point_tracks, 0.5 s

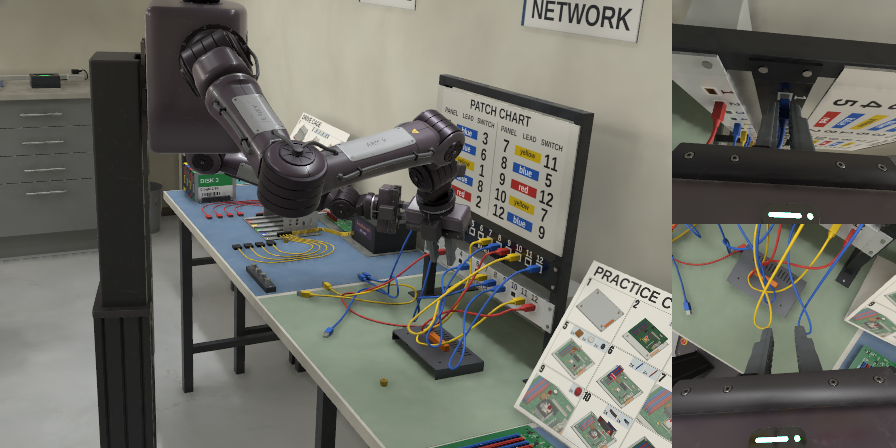R 201 61 1504, 17 75 64, 87 19 -45, 23. L 222 -25 1923, 96 12 -25, 4 -95 -32, 11. Base. Camera 805, 4 -95 -31
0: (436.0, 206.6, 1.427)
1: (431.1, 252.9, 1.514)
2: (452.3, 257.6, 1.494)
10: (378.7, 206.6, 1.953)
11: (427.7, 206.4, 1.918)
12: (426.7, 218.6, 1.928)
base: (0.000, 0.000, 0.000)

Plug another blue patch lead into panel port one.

0: (435.7, 206.6, 1.427)
1: (430.8, 252.9, 1.513)
2: (452.0, 257.6, 1.494)
10: (385.1, 205.5, 1.960)
11: (434.1, 206.9, 1.931)
12: (433.5, 214.7, 1.938)
